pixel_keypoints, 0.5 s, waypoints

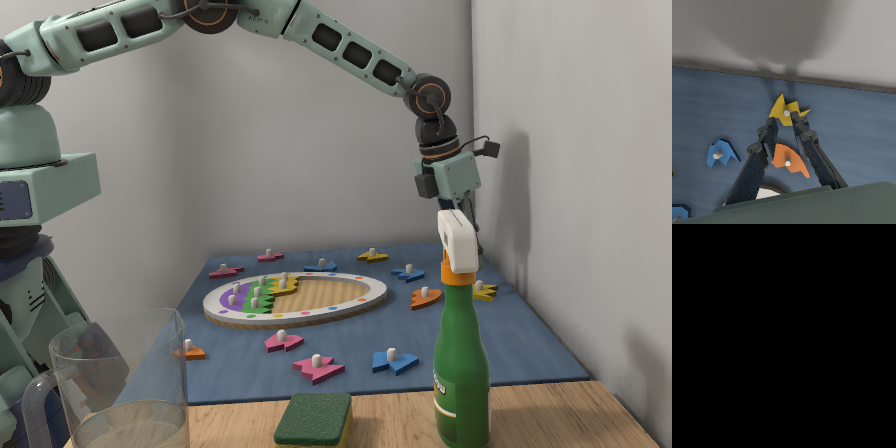R 222 56 1127, 30 91 30, 39 17 -90, 25. Base. Camera 373, -6 -98 -21

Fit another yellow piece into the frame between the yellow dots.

R621458499630551500648559501 B500500500
